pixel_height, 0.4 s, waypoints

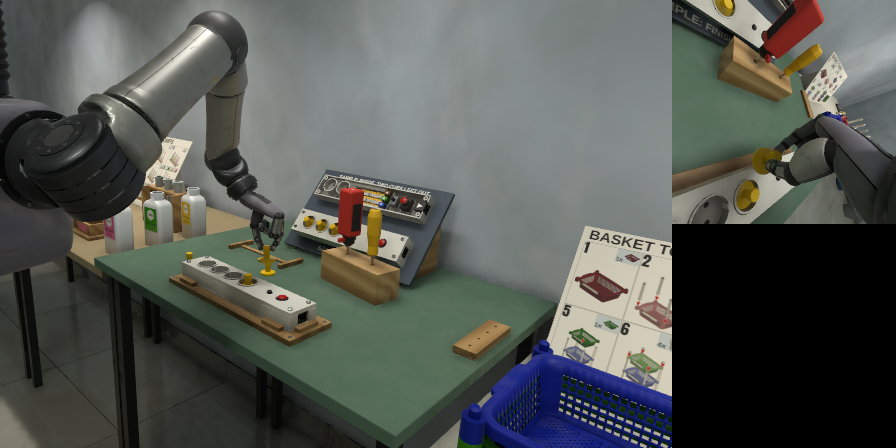R -125 312 969, -1 99 -10, 99 0 -11, 4, tips 13 27 104, 14 50 105, 6 38 53, -8 36 48. Base. Camera 433, 1 26 97, 100 -5 0

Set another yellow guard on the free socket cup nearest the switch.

R232254096496491501496t502511496i502490496m500500500r500499501
